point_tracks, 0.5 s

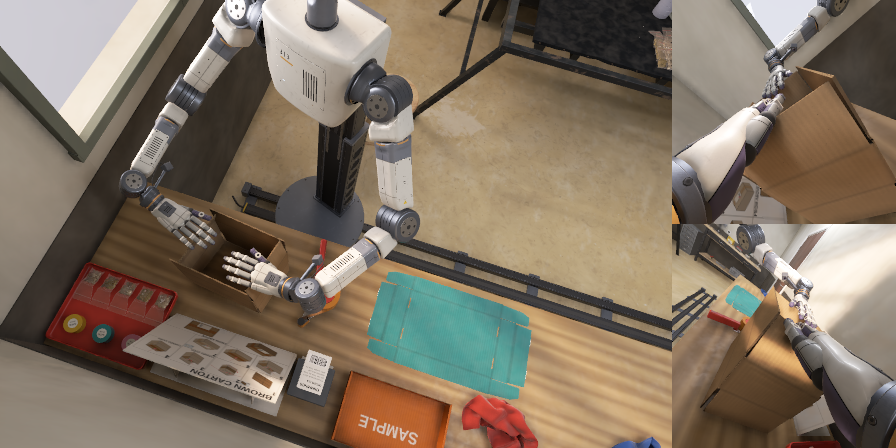R -426 22 1296, 30 58 76, 78 32 -55, 29, tips 55 104 74, 27 143 97, 4 153 102, -18 146 97, -41 125 82. L -229 150 1250, -45 16 88, 79 54 30, 29, tips 56 -104 74, 26 -143 97, 5 -153 102, -18 -145 97, -40 -123 85. Base. Camera 2241, 6 -38 -92
0: (172.2, 206.3, 1.204)
1: (190.7, 227.5, 1.309)
2: (200.3, 232.8, 1.282)
3: (0.055, 0.104, 0.074)
4: (0.027, 0.143, 0.097)
5: (0.004, 0.153, 0.102)
6: (-0.018, 0.146, 0.097)
7: (-0.041, 0.125, 0.082)
10: (270.0, 271.5, 1.144)
11: (264.2, 278.0, 1.257)
12: (250.1, 269.7, 1.242)
13: (0.056, -0.104, 0.074)
14: (0.026, -0.143, 0.097)
15: (0.005, -0.153, 0.102)
16: (-0.018, -0.145, 0.097)
17: (-0.040, -0.123, 0.085)
base: (0.000, 0.000, 0.000)

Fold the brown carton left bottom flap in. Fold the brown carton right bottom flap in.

0: (184.9, 216.0, 1.232)
1: (201.9, 235.5, 1.337)
2: (211.7, 241.0, 1.311)
3: (0.056, 0.104, 0.075)
5: (0.004, 0.152, 0.102)
6: (-0.018, 0.145, 0.098)
7: (-0.038, 0.121, 0.087)
10: (267.1, 271.5, 1.153)
11: (261.6, 278.1, 1.266)
12: (247.6, 269.9, 1.251)
13: (0.055, -0.104, 0.075)
16: (-0.018, -0.145, 0.098)
17: (-0.041, -0.125, 0.084)
